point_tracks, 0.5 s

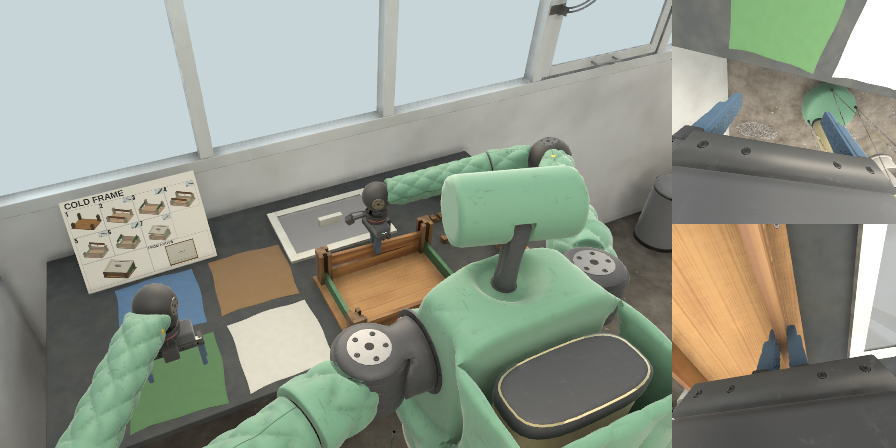R 129 77 1718, 3 77 64, -39 -57 72, 12. L -359 324 1200, 3 77 63, 92 -27 28, 110. Base. Camera 1235, -3 -77 -63
0: (375.1, 218.1, 1.641)
1: (376.8, 249.8, 1.706)
2: (372.4, 243.8, 1.729)
10: (164.3, 332.1, 1.124)
11: (205.1, 356.5, 1.218)
12: (147.4, 376.1, 1.181)
base: (0.000, 0.000, 0.000)

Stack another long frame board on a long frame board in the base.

0: (375.2, 220.8, 1.648)
1: (376.2, 251.2, 1.717)
2: (373.4, 247.4, 1.732)
10: (164.2, 332.2, 1.124)
11: (205.0, 356.6, 1.218)
12: (147.3, 376.3, 1.181)
